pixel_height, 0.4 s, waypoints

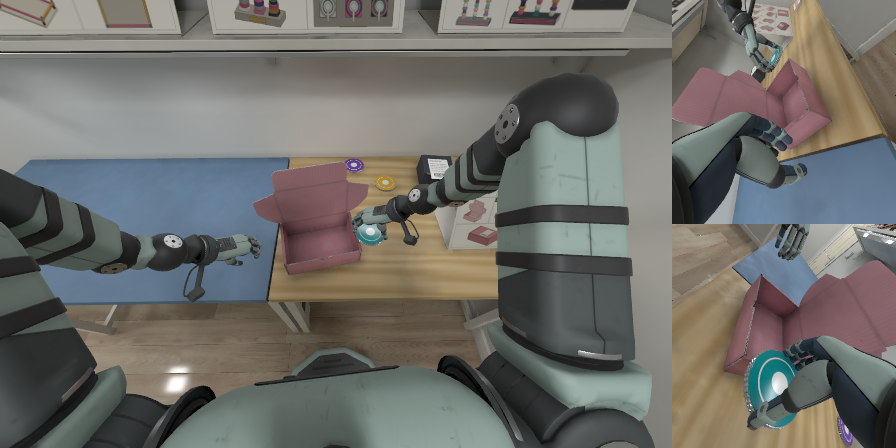R 99 562 358, -3 100 1, -95 -3 30, 79, tips 12 -9 104, 18 81 105, 4 83 105, -11 80 102. L -235 542 264, -4 99 16, -85 6 -53, 30, tips 13 -18 104, 18 -60 105, 4 -60 106, -11 -61 102. Base. Head -6 55. Camera 674, 0 82 57, 100 0 0

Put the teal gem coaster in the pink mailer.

R333231109500500500485t501547499i499472499m501484499r501494500 L246257131500500500501t500500500i500500500m500501499r500500500 B500500500
